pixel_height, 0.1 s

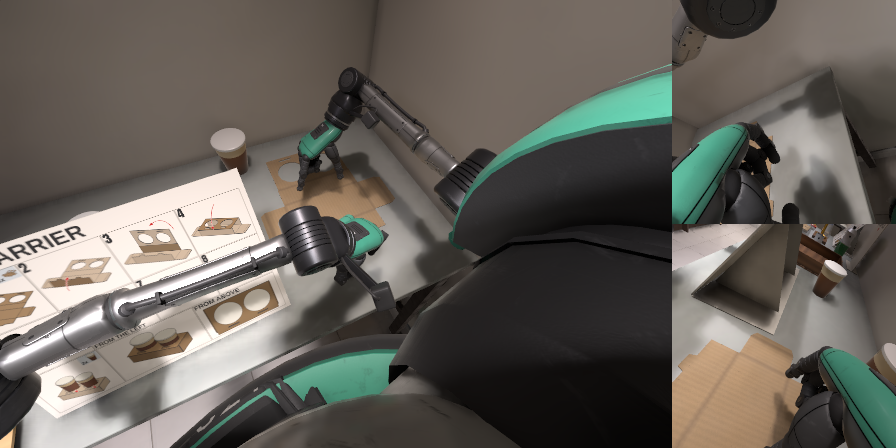R -24 514 470, 7 98 -19, -92 0 -38, 62, tips 15 -5 125, 15 99 126, 6 44 75, -10 41 66, -21 39 60. L 57 477 229, -1 100 0, -69 -1 -73, 29, tips 16 -16 107, 16 -77 107, 6 -43 74, -10 -40 66, -21 -39 59. Base. Head -36 54. Camera 592, 2 83 56, 100 -3 0

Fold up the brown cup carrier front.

R319188046501495500501t500500500i500500500m500500500r500500500l500500500 L372278073500515499501t501500500i500500500m500500500r500500500l500500500
